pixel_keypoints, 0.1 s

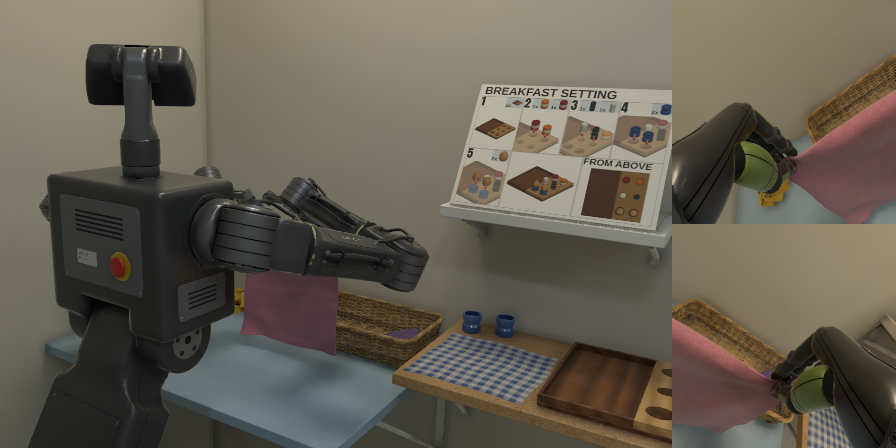R -12 69 1552, 12 89 43, 53 -42 73, 0, tips 15 36 124, 22 51 126, 5 51 127, -13 47 121, -28 49 109. L -203 39 1673, 12 89 43, -54 42 -73, 0, tips 15 -35 123, 22 -50 126, 3 -48 125, -13 -47 122, -27 -49 110. Base. Camera 707, 2 -97 -23

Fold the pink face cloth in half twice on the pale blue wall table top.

Rt505536482i497479490m500486493r500500500l500500500 L412457500t504467484i496522489m502510495r500500500l500500500 B500500500
